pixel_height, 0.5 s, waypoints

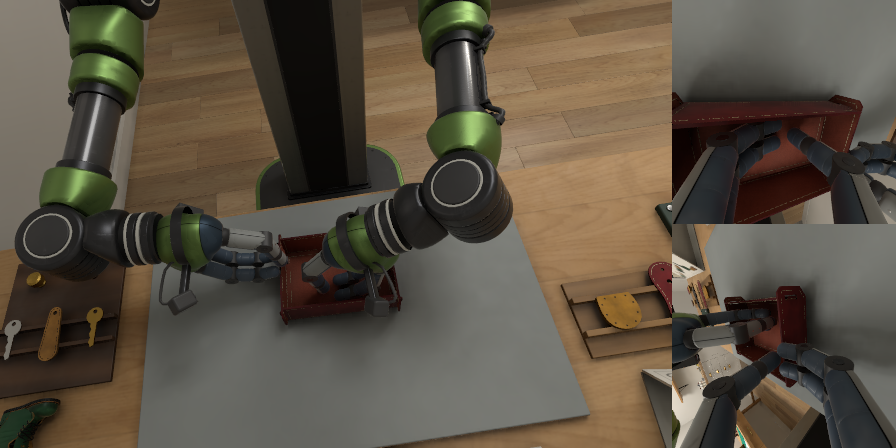R -127 516 241, 70 71 7, -70 71 -7, 0, tips 0 -12 145, 12 2 143, -12 2 143. L -48 551 220, -38 93 -4, -92 -38 -8, 6, tips 0 12 145, 12 -11 146, -12 -10 146. Base. Camera 580, -7 87 50, 100 8 0

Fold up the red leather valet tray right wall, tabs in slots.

R278261062500500500513t500500501i500516506m500516506 L334287014501500500526t500500500i500475507m500474506 B500500500
